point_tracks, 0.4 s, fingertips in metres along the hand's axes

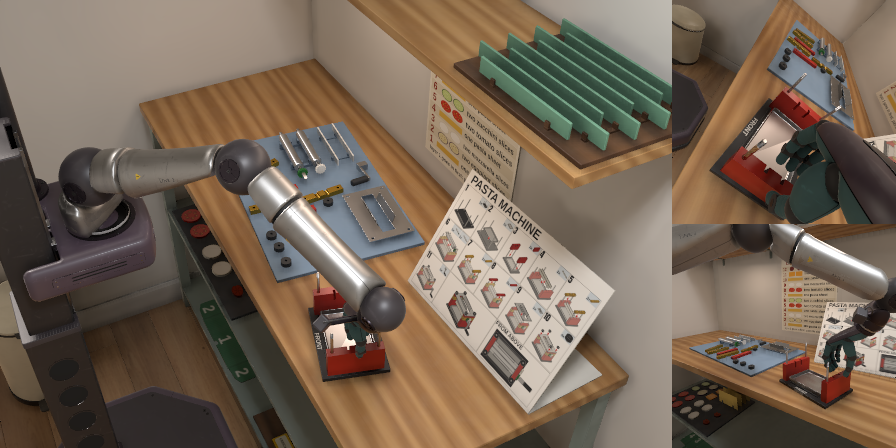R 40 233 1569, 1 76 65, -24 -63 74, 32, tips 15 23 124, 21 70 125, 4 70 125, -12 70 121, -27 72 109. Base. Camera 1290, -1 -76 -65
0: (356.0, 299.0, 1.491)
1: (358.7, 351.7, 1.550)
2: (352.0, 332.2, 1.588)
3 thumb: (0.015, 0.023, 0.124)
4 index: (0.021, 0.070, 0.125)
5 middle: (0.004, 0.070, 0.125)
6 ring: (-0.012, 0.070, 0.121)
7 little: (-0.027, 0.072, 0.109)
base: (0.000, 0.000, 0.000)

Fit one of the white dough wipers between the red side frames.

0: (352.9, 246.5, 1.488)
1: (354.4, 301.5, 1.546)
2: (350.9, 282.7, 1.585)
3 thumb: (0.016, 0.023, 0.123)
4 index: (0.021, 0.071, 0.125)
6 ring: (-0.013, 0.071, 0.122)
